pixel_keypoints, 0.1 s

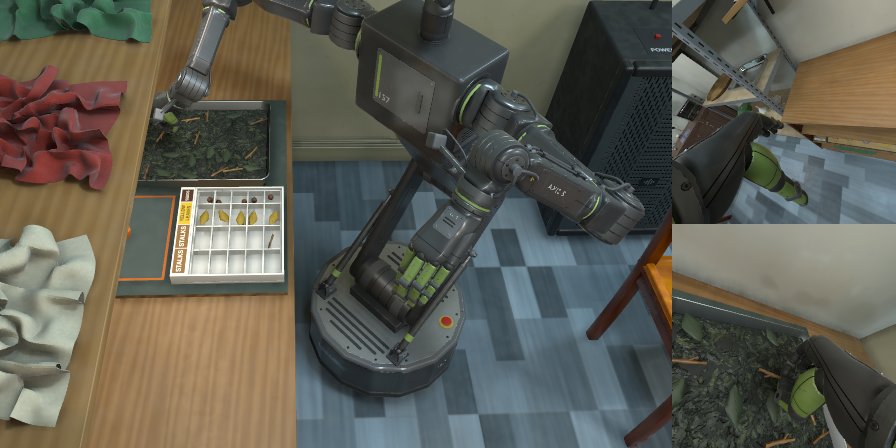R -446 -243 1710, -5 60 80, -86 -43 27, 0, tips 17 36 106, 19 52 108, 7 44 67, -10 41 59, -21 41 54. L 141 74 1051, -4 64 77, 72 -51 47, 96, tips 15 12 123, 21 -106 124, 4 -106 125, -13 -107 122, -28 -104 102. Base. Camera 1231, 5 -64 -77

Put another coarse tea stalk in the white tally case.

R324325470336375475330371475t500503499i500497499m500500500r500500500l500500500 L599497500610540500562598500 B500500500
